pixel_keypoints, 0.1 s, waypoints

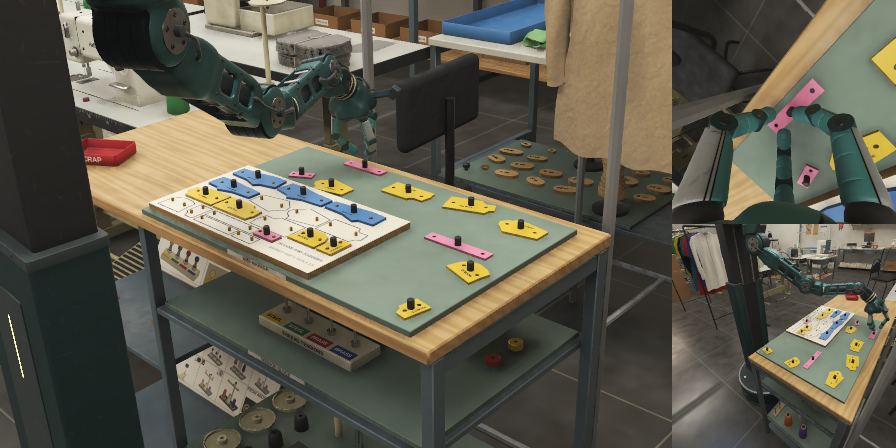R 59 -167 1920, 23 74 63, -53 64 -56, 24, tips 0 -20 152, 18 10 152, -18 10 152. Base. Camera 725, -5 -91 -42

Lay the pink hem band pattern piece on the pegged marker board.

R514316501530378500522393502t500501500i500500500m500500500 B500500501
